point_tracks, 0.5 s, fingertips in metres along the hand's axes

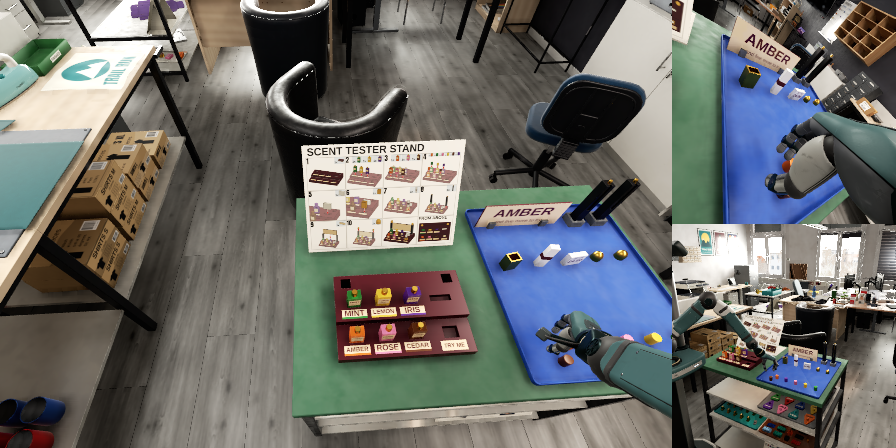R 490 258 704, -2 59 81, 66 -59 45, 33, tips 15 23 124, 21 71 125, 4 71 125. Base. Head 87 53. Camera 776, 0 -61 -80
0: (591.1, 320.0, 0.607)
1: (550.5, 347.8, 0.691)
2: (558.9, 329.6, 0.716)
3 thumb: (0.015, 0.023, 0.124)
4 index: (0.021, 0.071, 0.125)
5 middle: (0.004, 0.071, 0.125)
base: (0.000, 0.000, 0.000)
head: (1.520, 0.920)

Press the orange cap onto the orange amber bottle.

0: (623.7, 323.8, 0.604)
1: (570.5, 344.0, 0.696)
2: (583.2, 330.0, 0.716)
